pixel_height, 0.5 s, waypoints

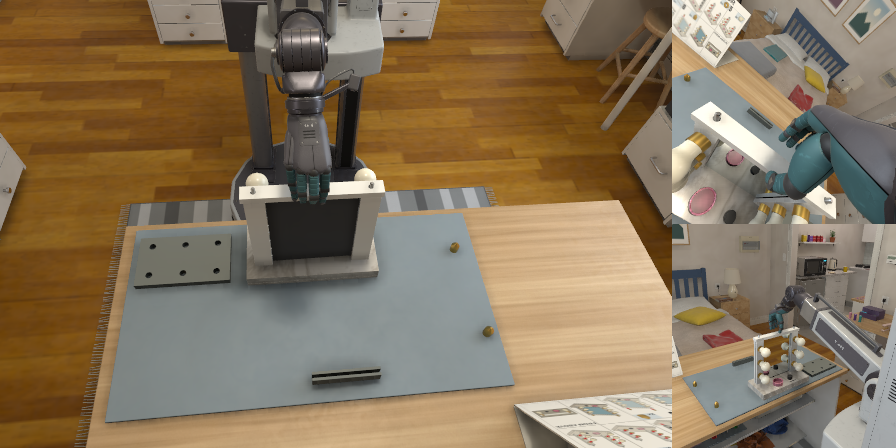R -3 658 530, 0 100 1, 13 1 -99, 47, tips 15 16 122, 22 78 123, 4 78 123, -13 78 119, -28 80 107. Base. Camera 973, 4 83 56, 100 -5 0

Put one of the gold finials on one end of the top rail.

R316179330500500500508t500495501i500508500m500504500r500495499l500499500 B500500500
